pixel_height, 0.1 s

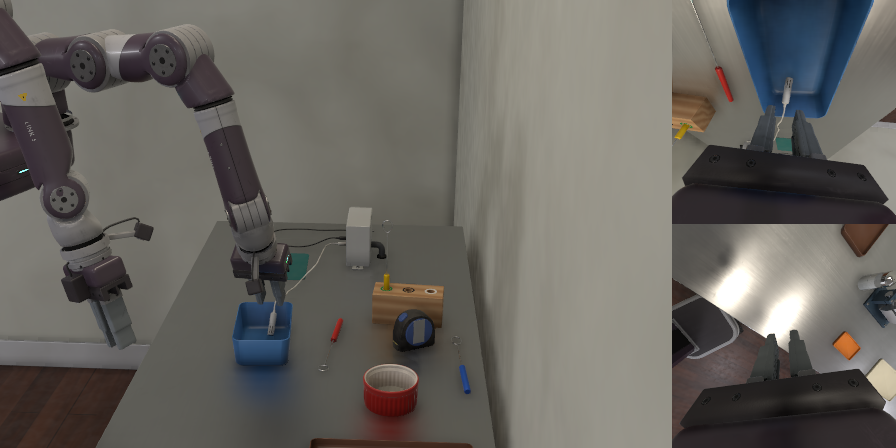R -318 642 1194, 27 96 -8, 68 -25 -69, 18. L -122 732 1517, 11 90 43, -97 2 22, 26. Base. Camera 817, 0 36 93, 100 0 0

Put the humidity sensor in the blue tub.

R119336175500500500500 L261270132500500501500 B500500500
